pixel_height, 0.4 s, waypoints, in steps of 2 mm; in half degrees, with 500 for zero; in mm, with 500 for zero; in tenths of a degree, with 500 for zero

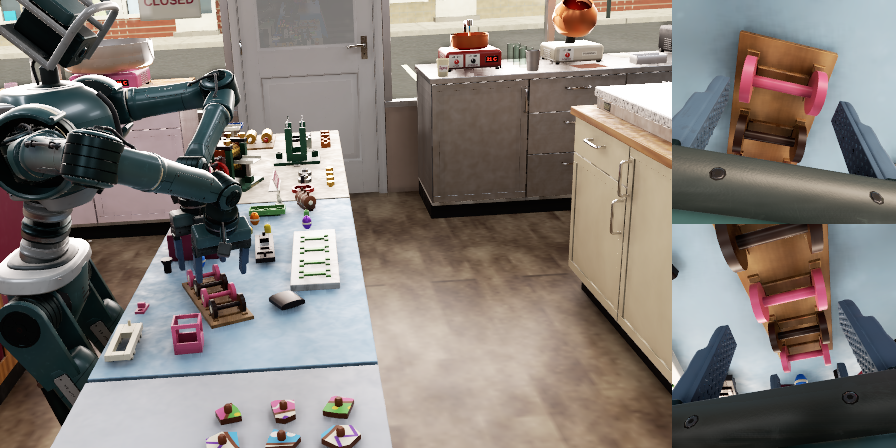R -269 580 1439, -15 93 34, -91 0 -41, 82. L -333 603 1571, 0 100 0, 91 0 42, 82. Base. Camera 1508, -2 32 95, 100 5 0

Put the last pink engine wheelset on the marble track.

R220270464500500500500 L202273436500500501492 B500500500
